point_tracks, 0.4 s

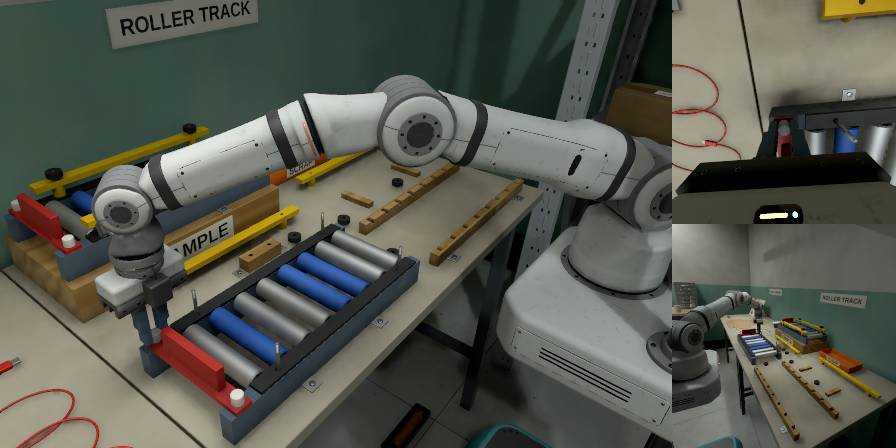R -270 159 777, -3 85 53, 62 -40 67, 17. Base. Camera 622, 2 -85 -52
0: (139.0, 264.7, 0.714)
1: (142.1, 336.9, 0.765)
2: (163.4, 323.7, 0.789)
base: (0.000, 0.000, 0.000)

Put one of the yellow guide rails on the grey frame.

0: (138.7, 263.8, 0.712)
1: (138.4, 338.3, 0.759)
2: (166.4, 320.9, 0.792)
base: (0.000, 0.000, 0.001)
